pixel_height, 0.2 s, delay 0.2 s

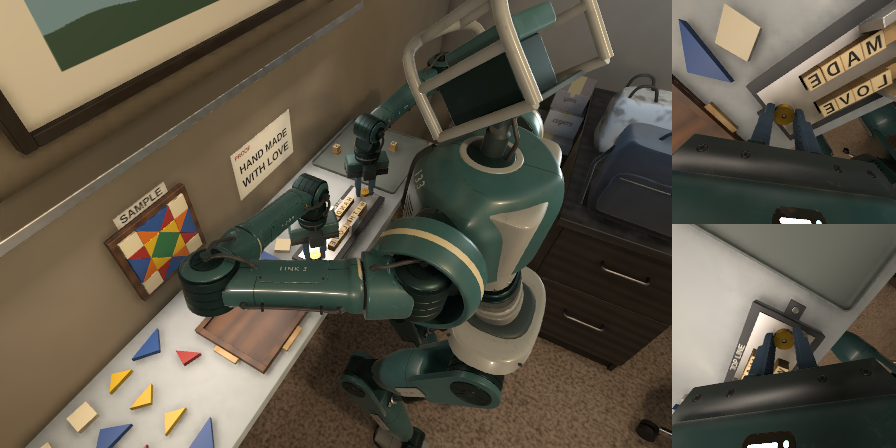R 75 764 840, -1 100 1, 99 1 17, 25. L -57 763 611, 0 100 0, 97 0 24, 27. Base. Camera 802, -1 73 68, 100 1 0

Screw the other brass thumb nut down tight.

R363190039499500499511 L314253040499501501515
